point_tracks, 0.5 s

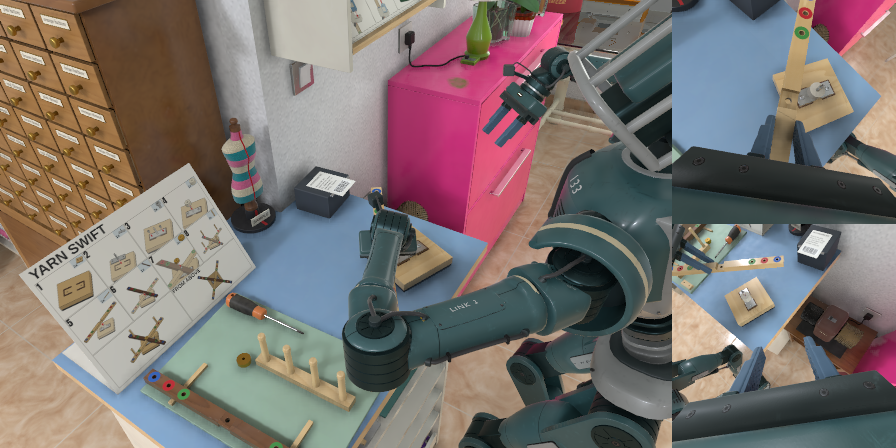R 385 -217 1275, -58 72 39, -24 -61 76, 55. L 106 64 1136, 4 27 96, 100 -6 -2, 25. Base. Camera 909, -6 -77 -64
0: (529.2, 93.8, 1.228)
1: (500.9, 141.5, 1.247)
2: (486.5, 126.7, 1.304)
10: (386.9, 239.3, 1.020)
11: (394.3, 251.9, 1.135)
12: (373.4, 253.1, 1.137)
base: (0.000, 0.000, 0.000)

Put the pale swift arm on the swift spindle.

0: (529.2, 93.7, 1.228)
1: (500.9, 141.4, 1.247)
2: (486.5, 126.6, 1.303)
10: (404.2, 226.5, 1.080)
11: (410.1, 240.3, 1.193)
12: (401.2, 239.6, 1.196)
